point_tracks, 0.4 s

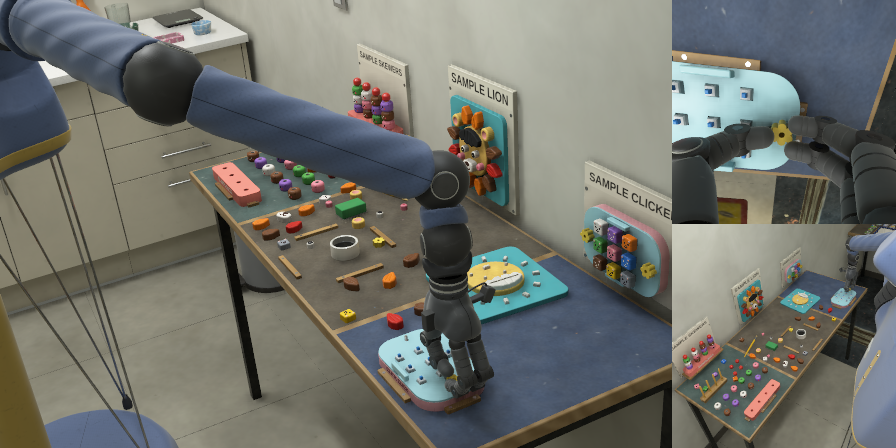R 195 260 1438, 11 89 45, 46 35 -82, 12, tips 0 -22 159, 15 13 160, -15 11 160. Base. Camera 1735, -11 -89 -45
0: (450.1, 320.0, 1.385)
1: (448.5, 376.4, 1.451)
2: (459.5, 386.1, 1.425)
3: (0.000, -0.022, 0.159)
4: (0.015, 0.013, 0.160)
5: (-0.015, 0.011, 0.160)
base: (0.000, 0.000, 0.000)

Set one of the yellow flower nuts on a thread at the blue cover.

0: (450.7, 322.0, 1.385)
1: (447.5, 376.8, 1.456)
2: (461.7, 389.3, 1.422)
3: (0.000, -0.027, 0.159)
4: (0.015, 0.018, 0.160)
5: (-0.015, 0.016, 0.160)
